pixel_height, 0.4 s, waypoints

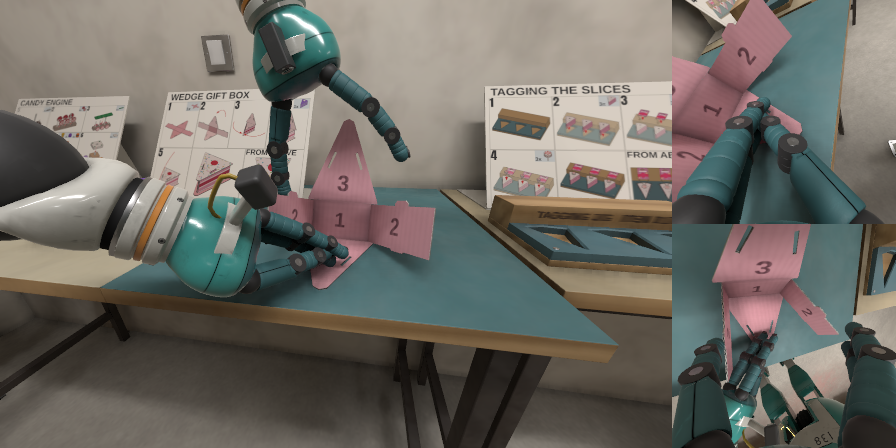R 0 38 272, 37 93 2, 91 -36 -21, 126, tips 0 -76 145, 12 74 147, -12 74 147. L -11 145 217, 76 53 39, 9 50 -86, 0, tips 0 -25 141, 12 -24 157, -12 -23 157. Base. Head -12 22. Camera 159, 0 37 93, 100 0 0

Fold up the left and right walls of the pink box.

R370172114489480515499t500503501i500500500m500499500 L324274010498500501500t500497496i500505500m500518498 B500500500 E500500
